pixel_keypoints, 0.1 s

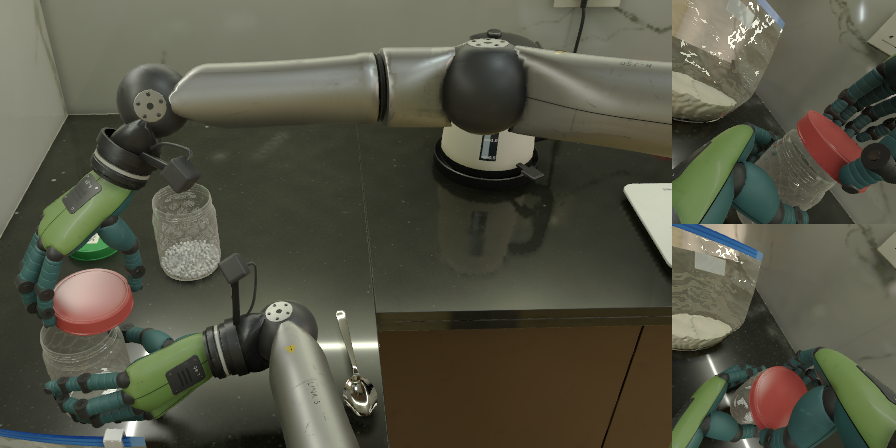R -258 76 793, 1 80 60, -84 33 -43, 80, tips 17 5 124, 21 99 125, 4 100 125, -13 94 121, -28 94 107. L -276 152 837, -89 -7 45, 42 -54 73, 84, tips 14 -1 125, 21 -103 125, 4 -96 126, -13 -96 122, -27 -95 107. Camera 689, 0 -80 -60

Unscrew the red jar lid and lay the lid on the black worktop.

R278435530335553520260589534t499520499i499489502m501495501r500498500l499499500 L340724500282661494231739507t502453493i500519503m500512500r500507501l500499499
